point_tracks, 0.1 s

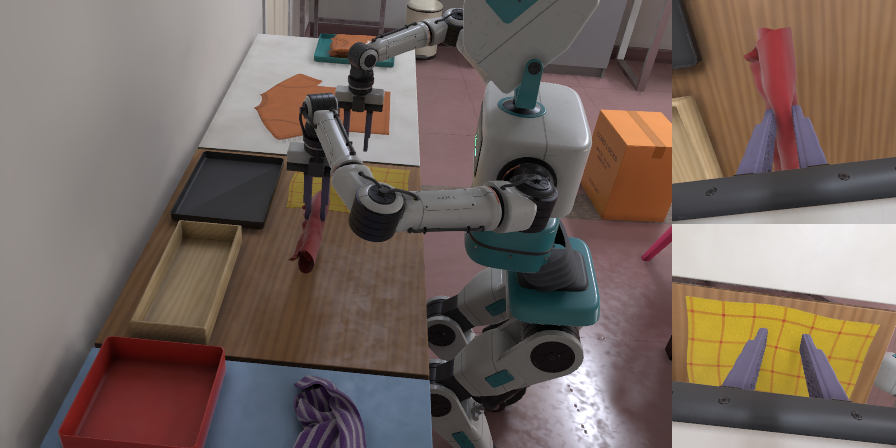R 56 -221 1852, -5 82 57, 99 10 -5, 43. L -46 -24 1491, -6 81 58, 99 11 -5, 22. Base. Camera 964, 5 -82 -58
0: (358.0, 104.8, 1.784)
1: (343.6, 143.2, 1.854)
2: (366.2, 145.3, 1.851)
10: (316.9, 166.5, 1.421)
11: (323.8, 213.4, 1.490)
12: (305.3, 211.4, 1.491)
base: (0.000, 0.000, 0.000)

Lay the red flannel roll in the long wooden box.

0: (357.9, 104.9, 1.784)
1: (343.6, 143.3, 1.854)
2: (366.2, 145.4, 1.851)
10: (293.9, 170.4, 1.403)
11: (299.0, 217.4, 1.472)
12: (284.5, 215.6, 1.473)
